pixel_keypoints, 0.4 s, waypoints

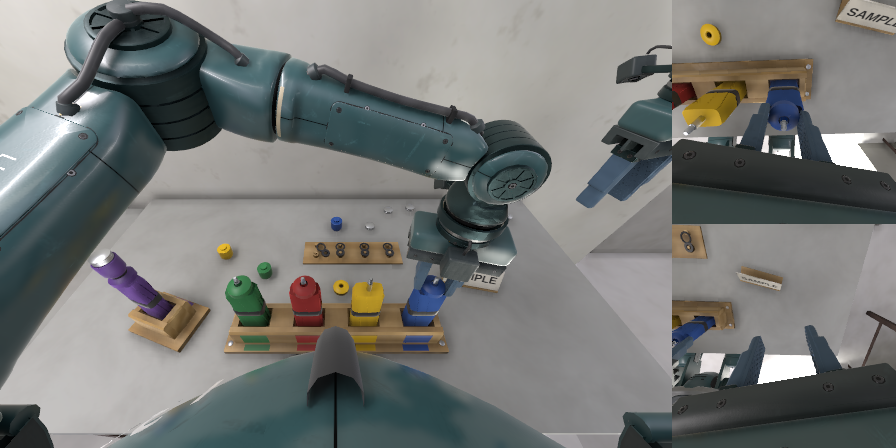R 379 -42 340, 0 71 71, 97 -18 18, 50. L 151 91 372, 0 71 70, 97 18 -18, 34. Base. Head 0 45. Camera 502, 0 -71 -71

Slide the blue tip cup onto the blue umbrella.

R854318500 L625505500621594496573579504 B500500500
